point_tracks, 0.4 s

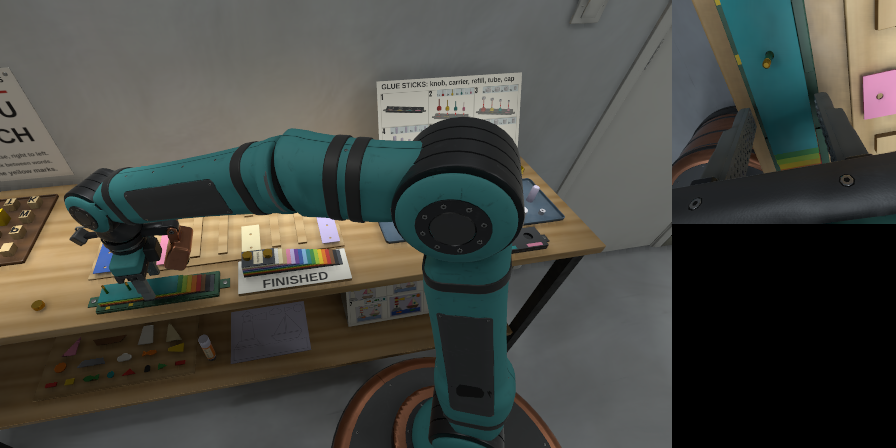R -384 120 748, -2 71 70, -19 -69 69, 51. Camera 1448, 2 -70 -71
0: (127.5, 242.1, 0.664)
1: (146.8, 295.4, 0.724)
2: (152.6, 267.6, 0.773)

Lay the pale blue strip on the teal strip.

0: (149.2, 204.7, 0.677)
1: (172.5, 258.8, 0.739)
2: (167.1, 235.2, 0.785)
